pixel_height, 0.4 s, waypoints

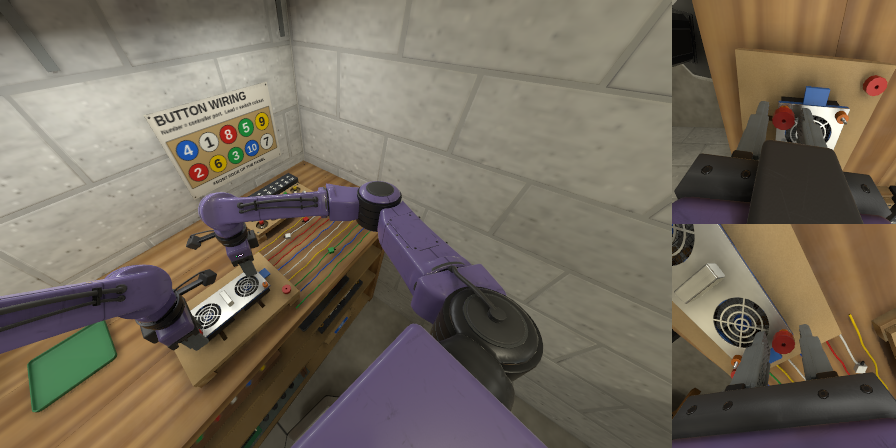R -244 535 348, 0 100 0, -44 0 90, 36. L -314 535 166, 0 100 0, -67 0 74, 36. Base. Camera 629, 0 72 69, 100 0 0

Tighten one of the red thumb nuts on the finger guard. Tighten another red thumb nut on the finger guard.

R248265095500494500464 L195334094501494500464 B500500500
